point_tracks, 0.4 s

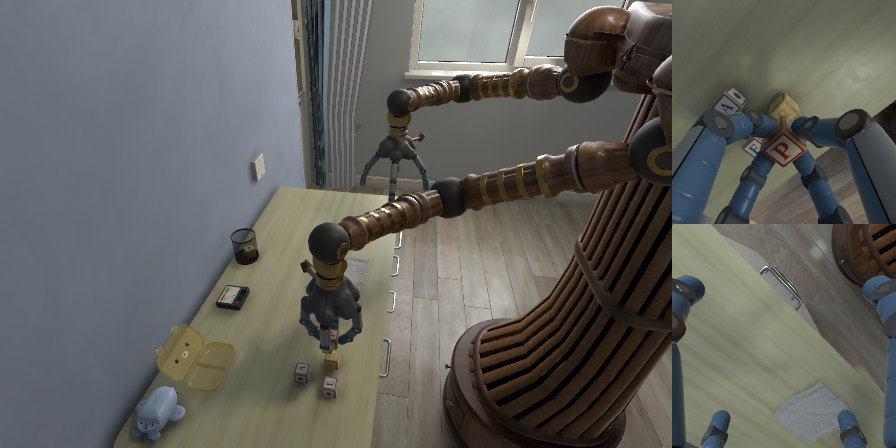R 204 -143 1331, 2 82 57, -20 56 -80, 195, tips 0 -110 179, 109 0 179, 0 109 179, -109 0 179. L -10 269 908, 1 82 57, 20 -56 80, 29, tips 0 24 179, 25 0 179, 0 -24 179, -23 0 179. Camera 1588, -2 -82 -57
0: (395.5, 150.6, 1.262)
1: (395.2, 168.6, 1.417)
2: (390.7, 198.1, 1.245)
3: (0.000, -0.110, 0.179)
4: (0.109, 0.000, 0.179)
5: (0.000, 0.109, 0.179)
6: (-0.109, 0.000, 0.179)
10: (329.7, 300.0, 0.839)
11: (332.9, 327.4, 0.927)
12: (328.6, 343.7, 0.888)
13: (0.000, 0.024, 0.179)
14: (0.025, 0.000, 0.179)
15: (0.000, -0.024, 0.179)
16: (-0.023, 0.000, 0.179)

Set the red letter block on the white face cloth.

0: (395.5, 150.7, 1.262)
1: (395.2, 168.6, 1.417)
2: (390.6, 198.2, 1.244)
10: (329.7, 289.4, 0.857)
11: (332.3, 319.6, 0.939)
12: (329.4, 330.3, 0.912)
13: (0.000, 0.016, 0.175)
14: (0.013, 0.000, 0.173)
15: (-0.001, -0.011, 0.173)
16: (-0.010, 0.000, 0.173)
